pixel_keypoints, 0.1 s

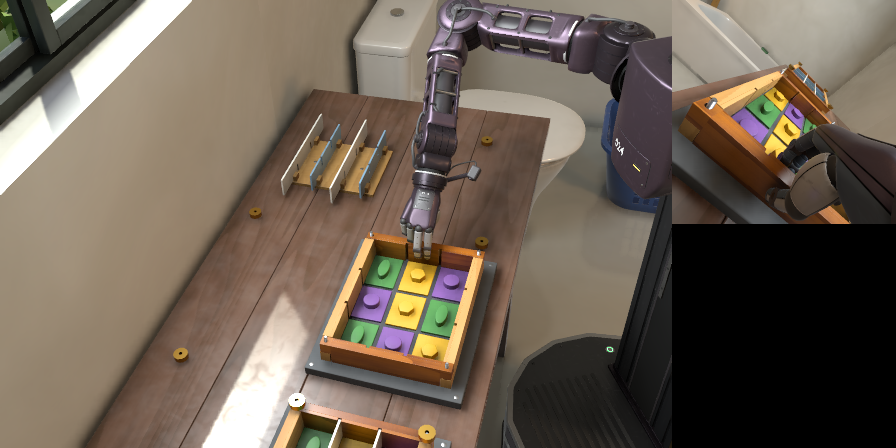R 168 48 1461, 1 82 57, -34 54 -77, 13, tips 13 26 104, 20 51 105, 5 52 105, -9 36 47, -18 35 42. Base. Camera 1076, -7 -74 -67

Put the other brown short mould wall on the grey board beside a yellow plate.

R591458501590528502585546499t500498500i500502500m500502500r500500500l500500500
